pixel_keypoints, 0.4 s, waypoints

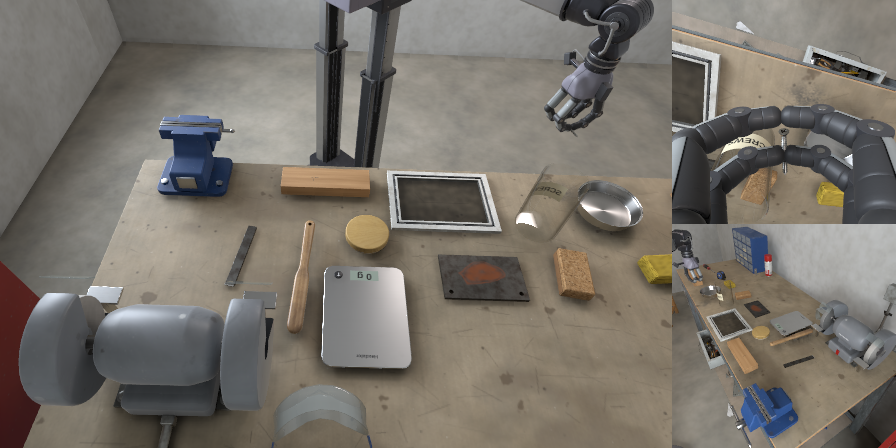R 524 -226 978, -4 62 79, 96 -19 19, 0, tips 18 -8 130, 18 5 130, -18 7 131, -18 -7 131. Camera 796, 4 -62 -78

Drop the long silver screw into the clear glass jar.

R754278492t500501500i500498499m500497499r500503499
